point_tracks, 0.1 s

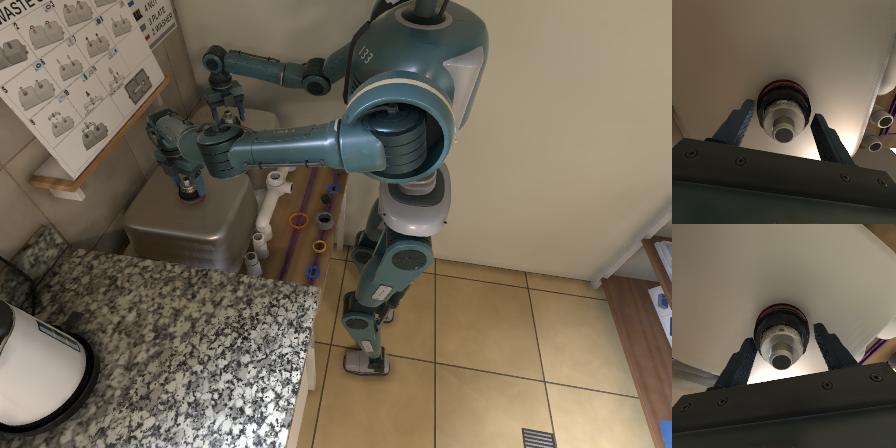R -350 -342 1267, -1 65 76, 85 -40 35, 72. L -406 -104 1060, -1 63 77, 91 33 -25, 71. Base. Camera 927, 2 -64 -77
0: (221.3, 86.2, 1.175)
1: (216.0, 123.9, 1.251)
2: (242.2, 115.5, 1.282)
10: (175.1, 151.9, 0.967)
11: (202.1, 190.5, 1.048)
12: (175.2, 180.6, 1.071)
base: (0.000, 0.000, 0.000)

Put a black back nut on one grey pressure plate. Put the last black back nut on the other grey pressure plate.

0: (221.5, 86.2, 1.175)
1: (219.8, 126.6, 1.241)
2: (238.3, 112.9, 1.292)
10: (175.1, 151.7, 0.967)
11: (205.2, 185.1, 1.061)
12: (171.8, 185.8, 1.058)
